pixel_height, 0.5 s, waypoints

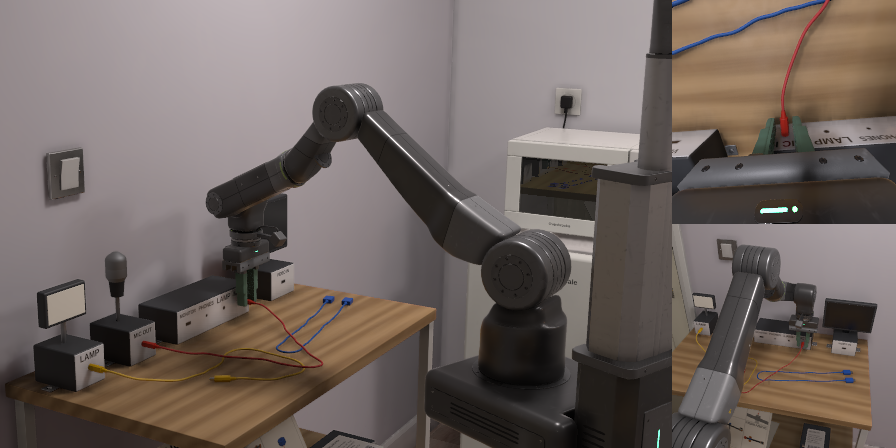R -184 624 1991, 0 100 0, -49 0 -87, 24. Base. Camera 667, 0 22 97, 100 -1 0

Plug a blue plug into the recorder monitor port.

R249291057500503500500
